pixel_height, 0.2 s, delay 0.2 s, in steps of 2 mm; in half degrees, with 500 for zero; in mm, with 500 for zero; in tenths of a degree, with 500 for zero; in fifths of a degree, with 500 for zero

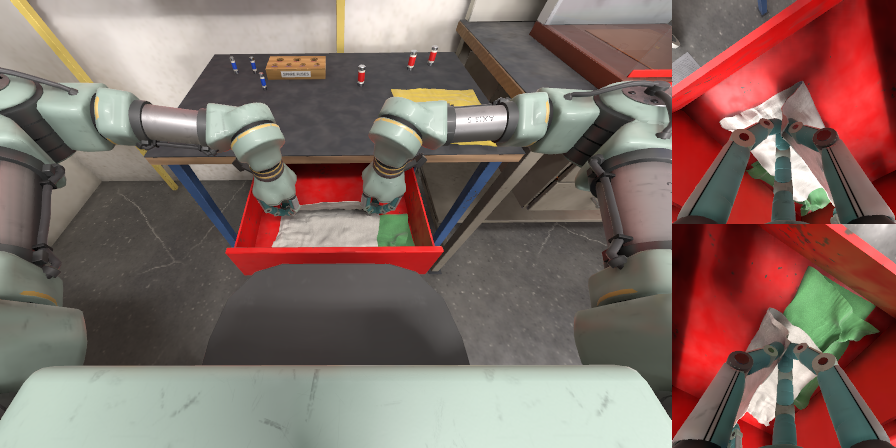R 94 449 357, -1 99 15, 0 15 -99, 0, tips 0 -9 148, 6 5 149, -5 5 148. L -129 455 357, 0 99 15, 0 -15 99, 1, tips 0 7 148, 6 -6 149, -7 -6 148. Base. Head 0 55. Camera 1185, -1 83 56, 100 1 0

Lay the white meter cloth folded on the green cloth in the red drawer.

R375220359495500499516t500519490i478485483m521486484 L284222356495500500517t500480489i476516483m522515484 B500500500
